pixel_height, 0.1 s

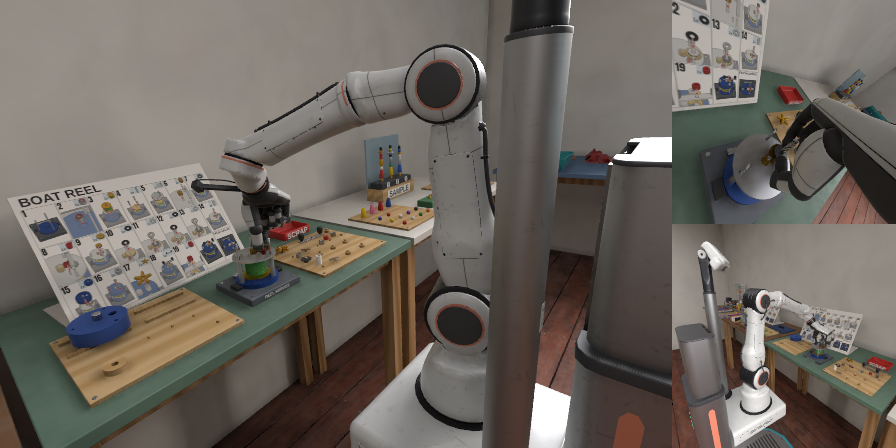R -217 327 902, -2 100 10, 2 -10 100, 10, tips 25 43 155, 25 86 157, 9 63 91, -14 60 81, -31 59 74. Base. Camera 426, -2 30 95, 100 8 0

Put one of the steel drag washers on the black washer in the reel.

R263243099500500500490t500505498i500495498m500500501r500500500l501500500 B500500500
